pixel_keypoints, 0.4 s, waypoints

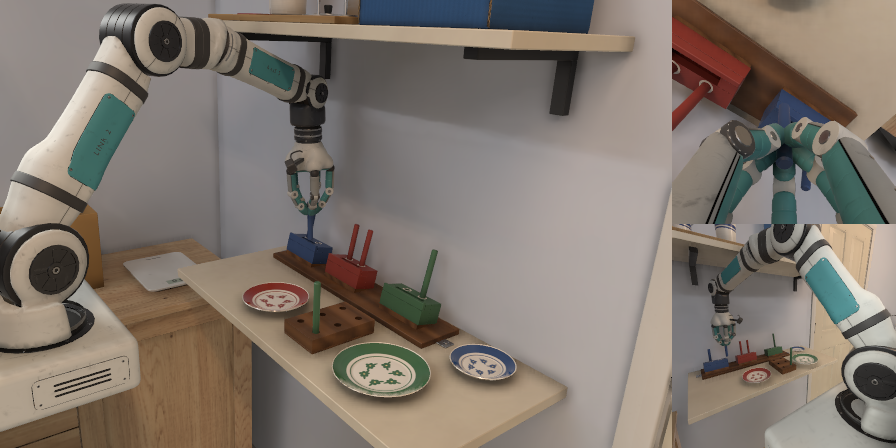R -58 -37 1296, 1 94 34, -30 -32 90, 7, tips 0 -11 147, 11 -3 147, 7 10 147, -7 9 148, -11 -3 147. Base. Camera 534, 4 -95 -32

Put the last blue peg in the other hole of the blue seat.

R478399538481477541479473536t500510494i486505492m492489492r510487491l513504493 B500500500
